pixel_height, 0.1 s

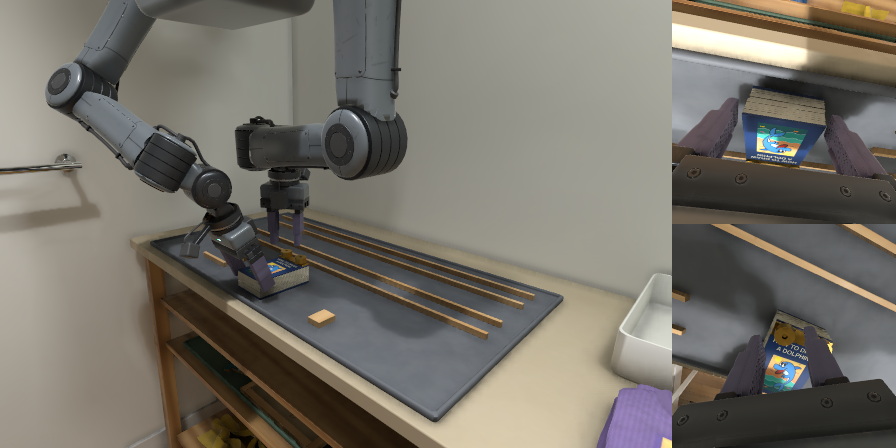R -106 281 842, 0 100 1, 98 0 -21, 43. L -164 328 748, 29 92 27, -69 1 72, 94. Base. Camera 372, 0 28 96, 100 -1 0

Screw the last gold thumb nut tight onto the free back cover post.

R292226121499500501540 L244261075500500500500 B500500500
